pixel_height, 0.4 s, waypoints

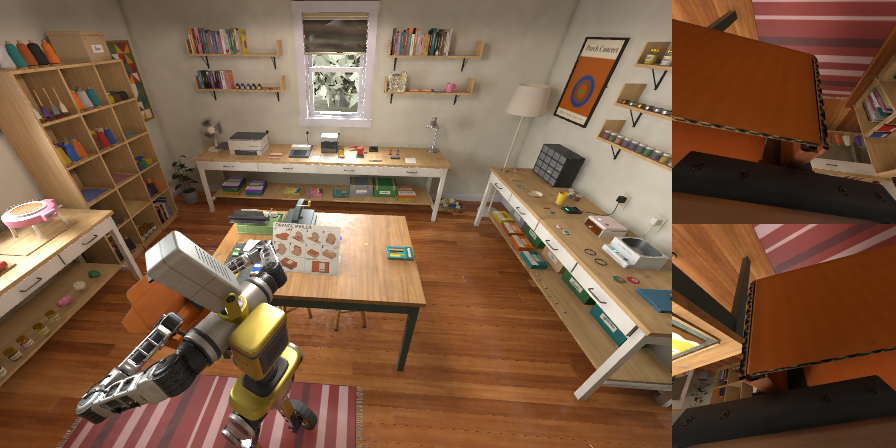R -664 1076 910, -55 82 17, -28 1 -96, 9. L -727 1076 694, -54 83 15, -28 -1 -96, 9. Base. Camera 1234, 0 56 83, 100 0 0

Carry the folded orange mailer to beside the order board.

R197300158501500500491 L162341159500500500495 B503500491
